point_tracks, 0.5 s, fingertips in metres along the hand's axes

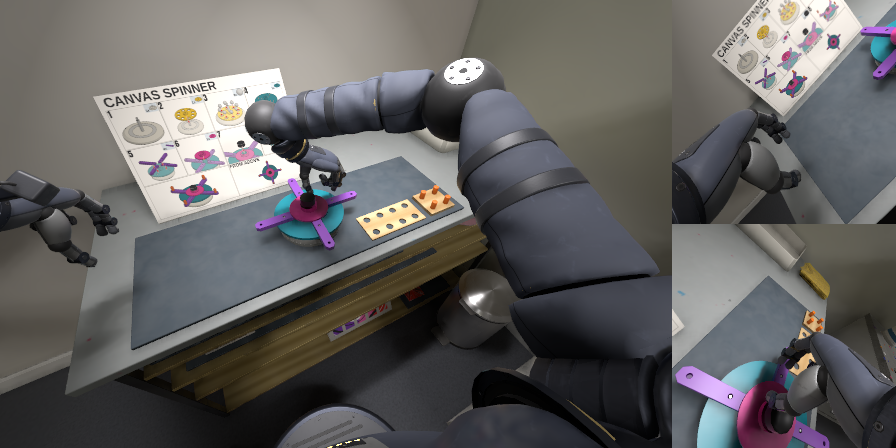R -36 -91 631, 0 68 74, 90 -33 29, 43, tips 18 18 125, 24 75 125, 6 76 126, -10 40 65, -22 39 60. L -387 31 408, 0 68 74, 20 72 -66, 49, tips 15 -15 125, 24 -79 125, 7 -79 126, -10 -41 66, -21 -39 59. Base. Camera 1356, 0 -68 -74
0: (318.1, 142.9, 0.542)
1: (309.1, 190.1, 0.621)
2: (332.0, 183.0, 0.640)
3 thumb: (0.018, 0.018, 0.125)
4 index: (0.024, 0.075, 0.125)
5 middle: (0.006, 0.076, 0.126)
6 ring: (-0.010, 0.040, 0.065)
7 little: (-0.022, 0.039, 0.060)
10: (29.4, 183.6, 0.320)
11: (86.3, 259.7, 0.385)
12: (104.7, 226.6, 0.431)
13 thumb: (0.015, -0.015, 0.125)
14 index: (0.024, -0.079, 0.125)
15 middle: (0.007, -0.079, 0.126)
16 ring: (-0.010, -0.041, 0.066)
17 little: (-0.021, -0.039, 0.059)
base: (0.000, 0.000, 0.000)

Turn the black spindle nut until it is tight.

0: (318.5, 151.1, 0.521)
1: (311.2, 200.7, 0.596)
2: (330.6, 189.4, 0.624)
3 thumb: (0.013, 0.019, 0.124)
5 middle: (0.006, 0.076, 0.125)
6 ring: (-0.010, 0.040, 0.066)
7 little: (-0.022, 0.039, 0.059)
10: (29.0, 183.8, 0.319)
11: (86.0, 260.0, 0.384)
12: (104.5, 226.7, 0.430)
14 index: (0.024, -0.078, 0.125)
17 little: (-0.021, -0.040, 0.059)
